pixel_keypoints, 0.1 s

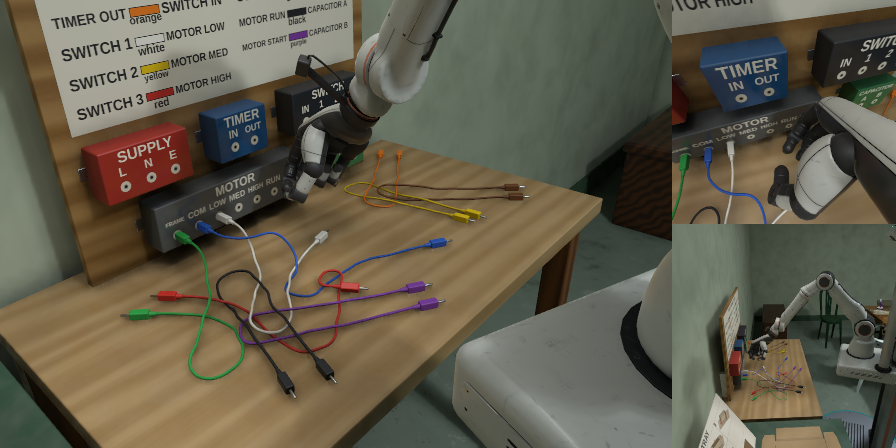R -83 -43 961, -45 88 17, -21 -29 93, 10, tips 24 44 154, 25 89 157, 9 62 105, -14 57 94, -31 55 84. Base. Camera 497, -4 -88 -48

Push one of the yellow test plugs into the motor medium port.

R488363511462462506456456504t500500500i500500500m500500500r500500500l501500499
